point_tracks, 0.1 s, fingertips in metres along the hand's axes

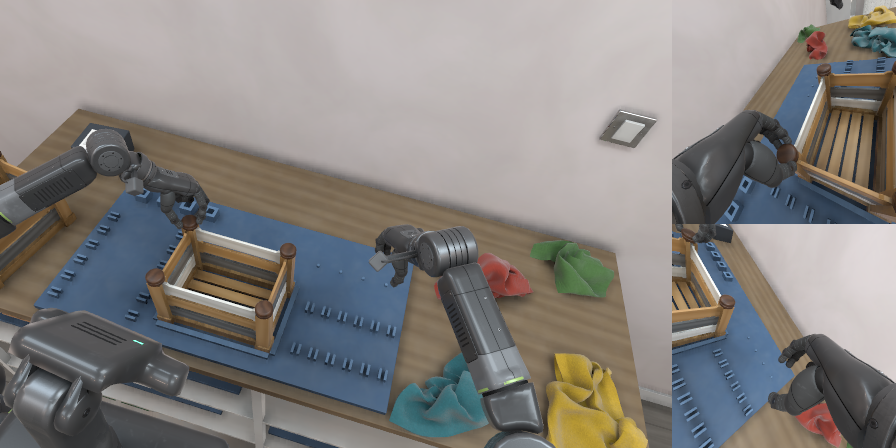R 105 85 905, -12 63 77, -26 -77 58, 48, tips 15 15 124, 23 78 126, 6 78 125, -10 40 66, -22 39 60. L -323 -9 1008, 2 78 63, -86 34 -39, 25, tips 15 -26 124, 23 -66 125, 3 -67 125, -10 -42 56, -22 -42 51. Base. Camera 1003, 11 -63 -77
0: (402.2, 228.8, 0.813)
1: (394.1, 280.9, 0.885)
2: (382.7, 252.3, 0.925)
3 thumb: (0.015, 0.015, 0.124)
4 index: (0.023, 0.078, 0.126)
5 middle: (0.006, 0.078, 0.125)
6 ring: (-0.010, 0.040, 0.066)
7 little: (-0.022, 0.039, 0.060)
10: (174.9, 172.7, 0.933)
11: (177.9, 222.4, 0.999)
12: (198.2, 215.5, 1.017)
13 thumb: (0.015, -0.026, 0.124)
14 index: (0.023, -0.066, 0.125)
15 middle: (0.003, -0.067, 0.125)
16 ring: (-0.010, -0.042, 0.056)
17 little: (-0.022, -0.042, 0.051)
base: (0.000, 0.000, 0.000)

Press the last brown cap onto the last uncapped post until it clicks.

0: (402.6, 228.6, 0.813)
1: (394.5, 280.9, 0.885)
2: (383.0, 252.2, 0.926)
7 little: (-0.021, 0.039, 0.060)
10: (176.1, 176.8, 0.943)
11: (182.0, 224.7, 1.012)
12: (195.5, 220.1, 1.024)
13 thumb: (0.019, -0.067, 0.105)
14 index: (0.021, -0.045, 0.117)
15 middle: (0.005, -0.045, 0.115)
16 ring: (-0.010, -0.042, 0.057)
